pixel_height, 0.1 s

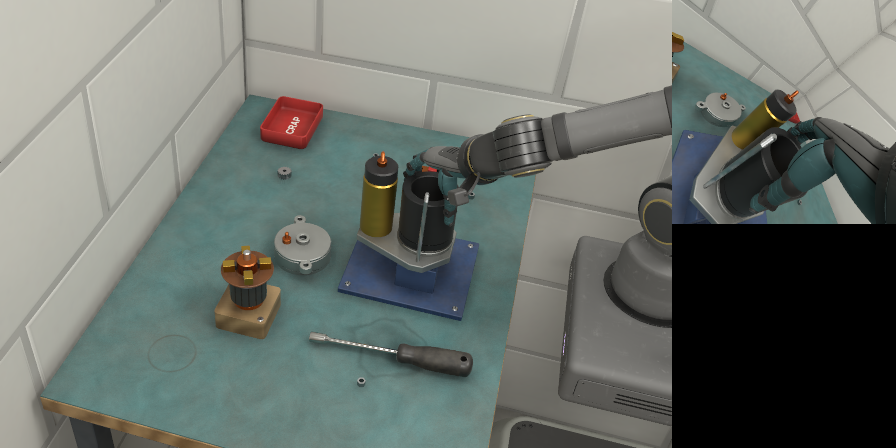R 167 752 925, -8 99 13, -55 -15 82, 77, tips 13 -5 105, 19 85 104, 2 83 107. Base. Camera 901, 3 66 75, 100 -4 0

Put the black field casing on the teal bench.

R430193156500500500485t500535501i499479502m501476497 B500500500
